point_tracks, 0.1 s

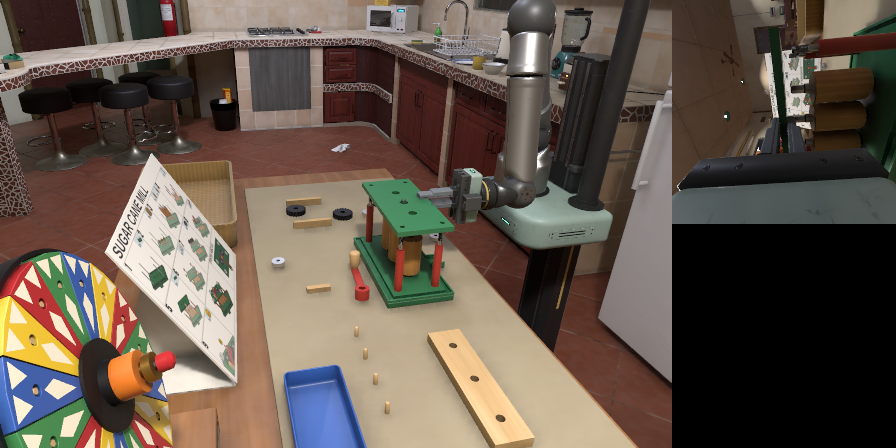R 185 -52 1047, -98 9 -20, 0 89 45, 10. Base. Camera 592, 1 -90 -45
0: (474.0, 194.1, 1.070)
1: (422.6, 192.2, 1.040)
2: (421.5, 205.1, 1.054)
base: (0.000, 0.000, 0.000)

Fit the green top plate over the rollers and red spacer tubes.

0: (473.0, 199.4, 1.076)
1: (421.9, 198.8, 1.047)
2: (420.9, 207.3, 1.056)
